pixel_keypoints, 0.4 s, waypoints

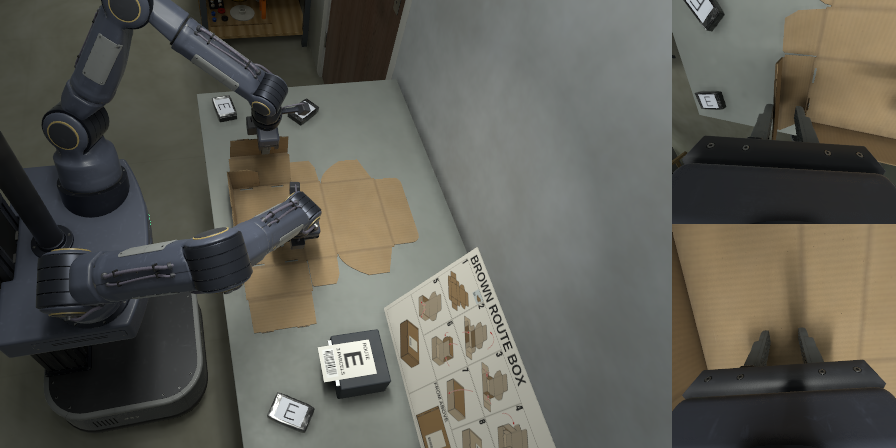R -113 41 1347, -17 30 94, 97 -12 22, 40. L -180 -203 1339, -16 32 93, 17 94 -29, 30. Base. Camera 1177, 12 -54 -84

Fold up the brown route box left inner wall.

R458507508440530506466525508 L429326508430388498427353508 B500500500
